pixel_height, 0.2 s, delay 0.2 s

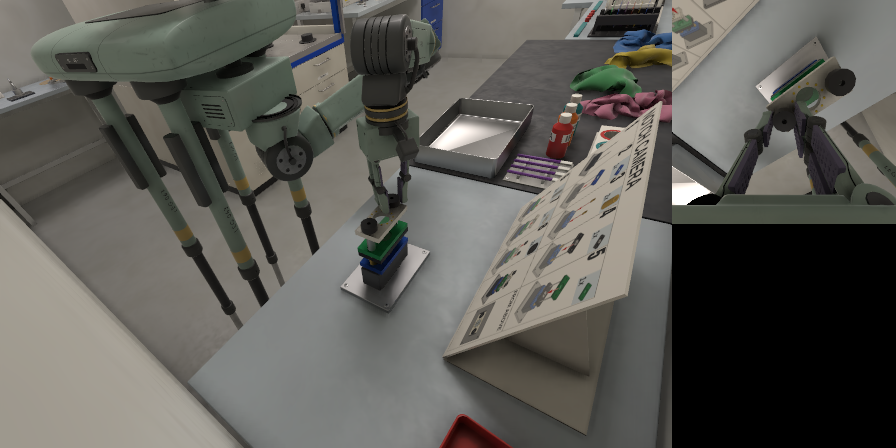R 43 364 493, 0 100 0, -96 0 -27, 26. Base. Camera 532, -10 64 76, 99 16 0

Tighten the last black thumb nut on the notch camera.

R391195168500612500495 B500500500
